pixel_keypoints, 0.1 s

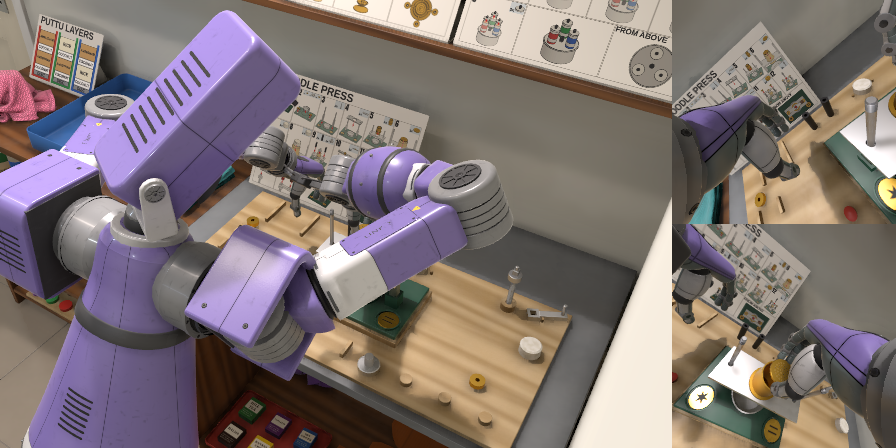R 56 10 1356, 0 75 66, 53 -56 64, 37, tips 15 20 124, 24 71 125, 7 72 126, -10 43 56. L -59 -45 1492, -1 76 65, -63 50 -59, 55, tips 15 -12 124, 24 -81 125, 7 -81 125, -10 -41 66. Base. Camera 1100, 1 -76 -65

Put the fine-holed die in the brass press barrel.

R528435502521517505532499498t500509498i499496499m500495499r500500500 L471399500461478502482456498t500495500i500504500m500504500r500500500 B500500500
